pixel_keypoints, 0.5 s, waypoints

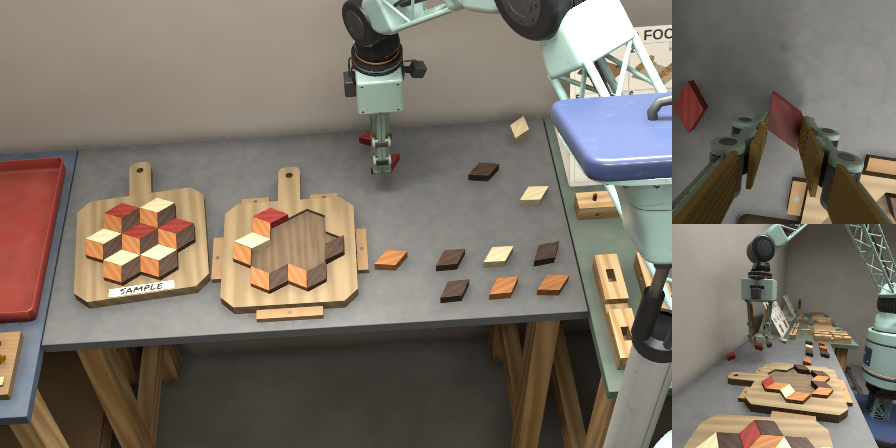R 87 -134 1956, 6 64 77, 5 76 -64, 33. Base. Camera 2285, -6 -65 -76

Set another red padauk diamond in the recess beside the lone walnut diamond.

R491398463500452462491478466 B500500500
